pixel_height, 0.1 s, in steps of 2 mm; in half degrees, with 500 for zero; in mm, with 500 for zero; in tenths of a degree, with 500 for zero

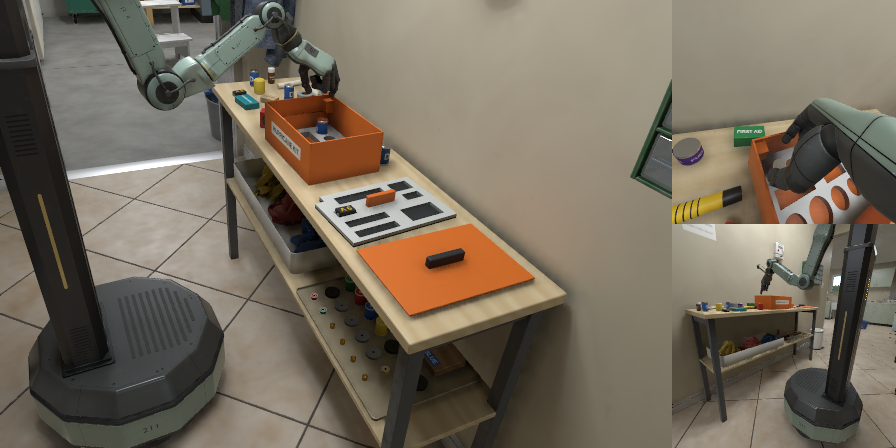R -14 523 1506, 8 95 29, 97 0 -26, 32, tips 19 21 148, 20 91 150, 8 52 90, -14 48 79. Base. Camera 1471, 3 55 83, 100 -6 0

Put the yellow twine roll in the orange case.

R311080481492488503502t500499500i500501500m500501499r500500500
